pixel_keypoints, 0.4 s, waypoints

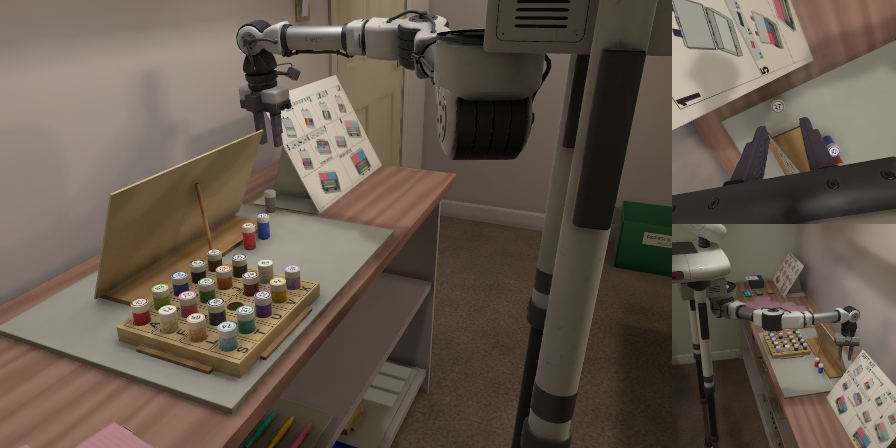R -149 -191 1300, 8 88 46, 80 22 -56, 36. Base. Camera 525, -1 -92 -39

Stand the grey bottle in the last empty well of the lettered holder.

R427378546425446544442453544 B500500500
